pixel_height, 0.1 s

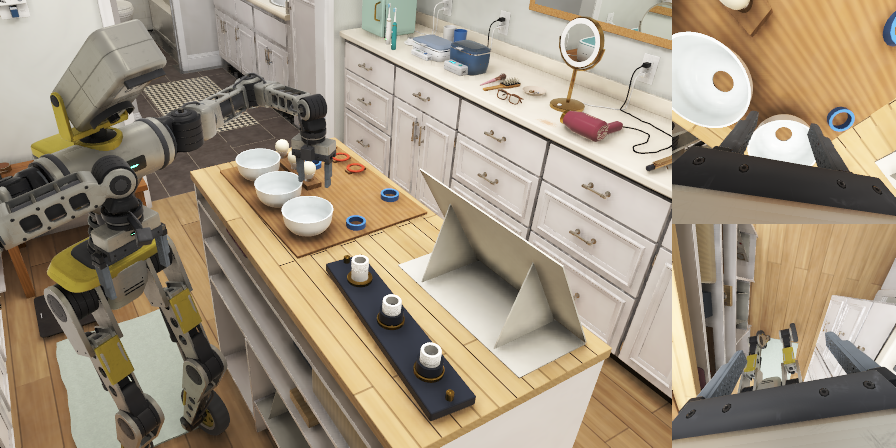R -370 670 842, 0 100 0, -61 0 -79, 110. L -59 764 1380, 0 100 -1, 90 -1 -43, 70. Base. Camera 881, 0 55 83, 100 0 0

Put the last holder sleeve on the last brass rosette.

R137274211 L312170116500500500500 B500500500
